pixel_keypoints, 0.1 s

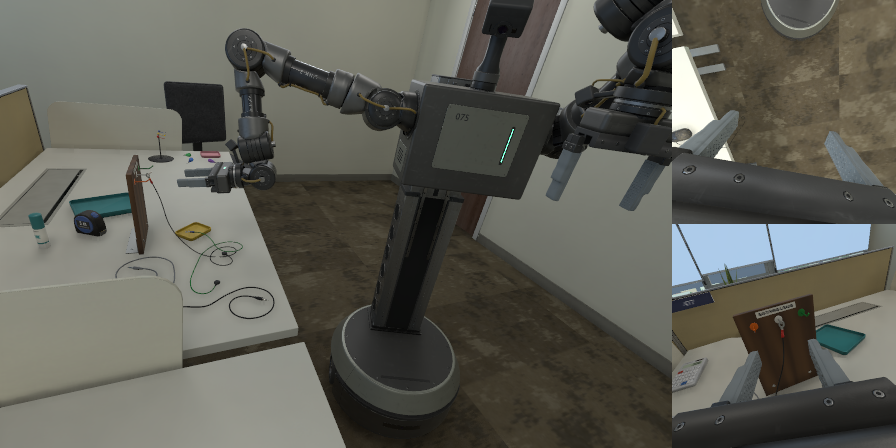R -410 -126 893, -99 6 -11, -12 -50 86, 60. L 390 -42 496, -13 88 45, 99 12 5, 110. Camera 549, 13 -88 -45

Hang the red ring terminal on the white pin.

R399427502351438502358422502 L797336500
